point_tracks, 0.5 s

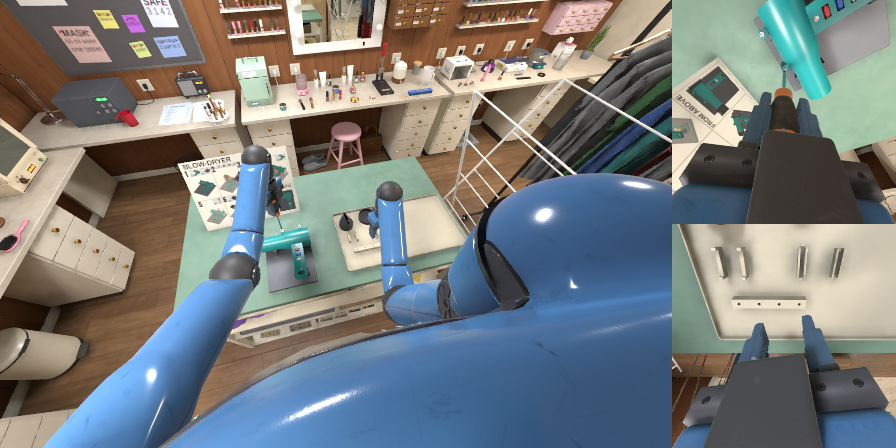R 163 31 868, 0 56 83, 91 -35 23, 42. L -219 -56 803, 0 55 83, -45 75 -50, 30. Base. Camera 860, 0 -56 -83
0: (382.5, 212.5, 0.768)
1: (370.0, 233.8, 0.861)
2: (383.9, 228.0, 0.875)
10: (265.3, 184.2, 0.703)
11: (269.7, 212.6, 0.791)
12: (277.9, 202.6, 0.816)
base: (0.000, 0.000, 0.000)

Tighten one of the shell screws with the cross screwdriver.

0: (382.5, 212.5, 0.768)
1: (370.0, 233.8, 0.861)
2: (383.9, 228.0, 0.876)
10: (265.2, 183.2, 0.705)
11: (275.1, 208.5, 0.800)
12: (272.4, 205.0, 0.809)
